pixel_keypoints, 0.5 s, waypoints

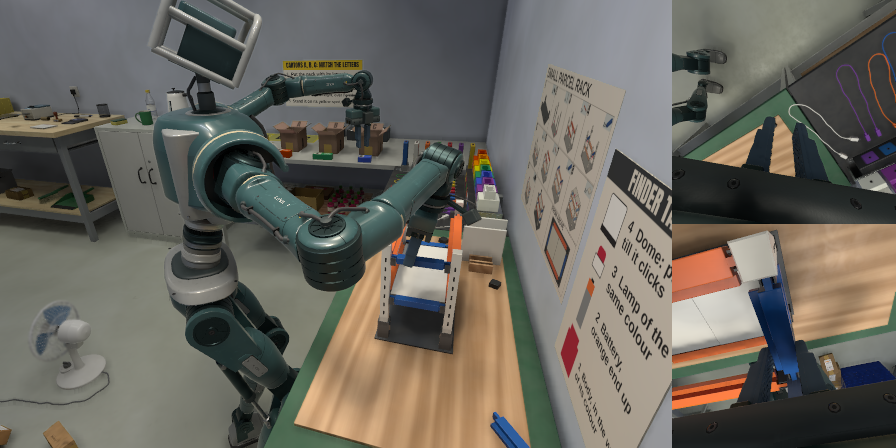R 154 67 783, -18 85 49, -29 43 -85, 26. L 94 -283 1328, 3 89 45, 89 -23 39, 21. Base. Camera 645, -3 -89 -45

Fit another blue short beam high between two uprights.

R590473501575538509571559493 L526327500 B500500500
